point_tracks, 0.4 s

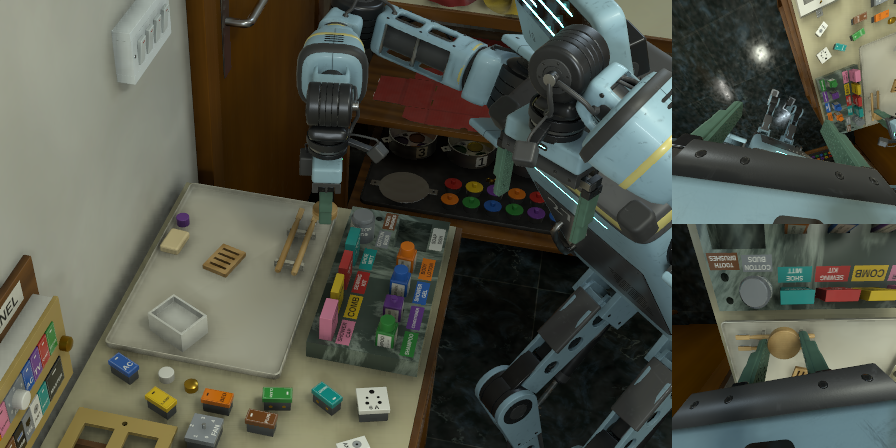R -18 -28 1795, -4 77 63, -1 63 -77, 42. L 252 -20 1309, -3 76 65, -68 -49 54, 110. Base. Camera 1255, 3 -76 -64
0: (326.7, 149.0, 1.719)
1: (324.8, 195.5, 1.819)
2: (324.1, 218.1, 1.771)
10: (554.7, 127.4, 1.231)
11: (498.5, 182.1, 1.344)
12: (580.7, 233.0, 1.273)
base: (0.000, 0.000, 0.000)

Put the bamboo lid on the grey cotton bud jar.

0: (363.8, 142.3, 1.735)
1: (353.3, 190.9, 1.830)
2: (368.9, 207.6, 1.796)
10: (554.9, 127.4, 1.231)
11: (498.6, 182.2, 1.344)
12: (580.8, 233.0, 1.273)
